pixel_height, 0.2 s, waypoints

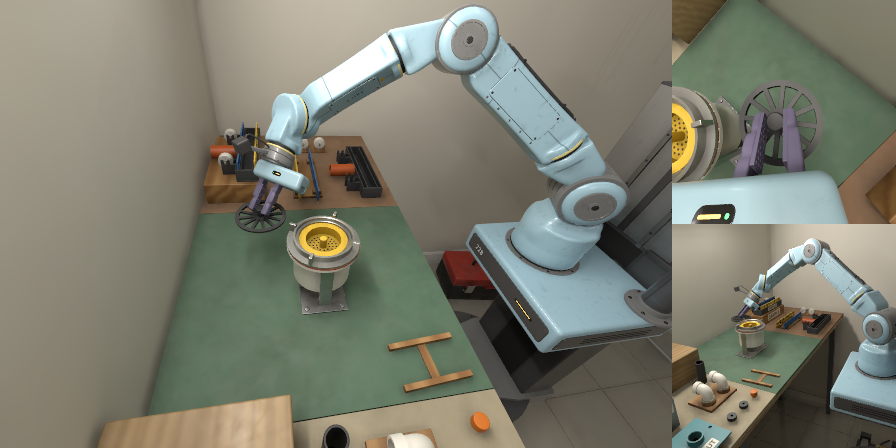R -126 374 477, -33 70 -63, -89 -1 46, 18. Camera 513, 5 65 76, 100 -8 0

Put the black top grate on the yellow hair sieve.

R264190182500521500491
